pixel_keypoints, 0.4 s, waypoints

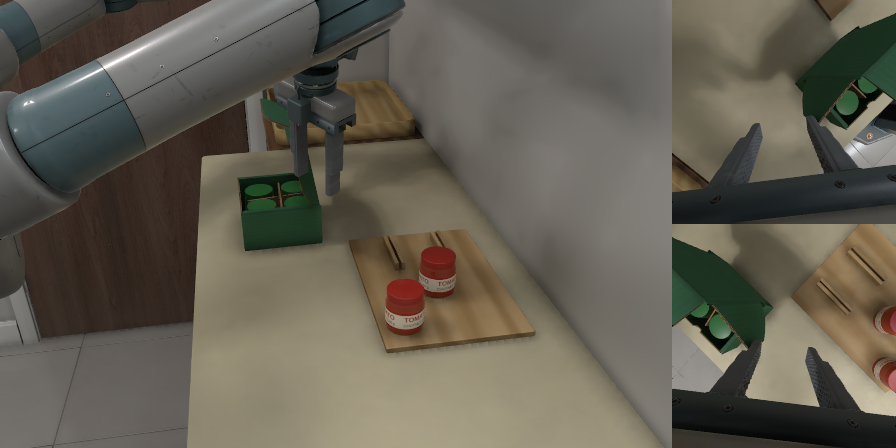R -32 -78 1115, -1 77 63, 70 46 -55, 65. L -90 -236 1411, 6 96 29, -44 28 -85, 65. Base. Camera 1455, -2 -88 -47

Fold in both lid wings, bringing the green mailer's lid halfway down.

R462329530442409523487432535 L443255475432349477463339473 B500501500
